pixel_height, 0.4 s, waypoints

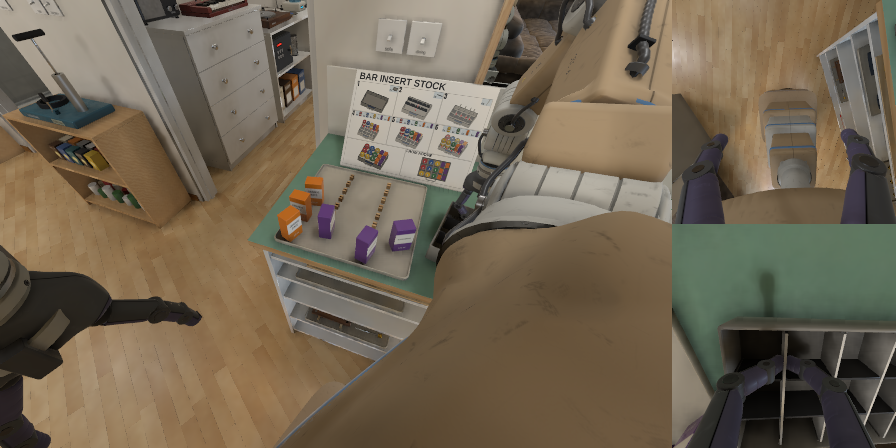R 356 518 475, 4 100 -8, 84 -8 -54, 0, tips 0 -6 145, 0 7 146. L -216 299 67, 0 100 0, 64 0 77, 126, tips 0 75 146, 0 -74 147. Base. Head -50 48. Camera 564, 0 75 67, 100 0 0

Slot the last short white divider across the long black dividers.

R469220045499500501504t500495500i500505500 L121370265500500500500 B501499500
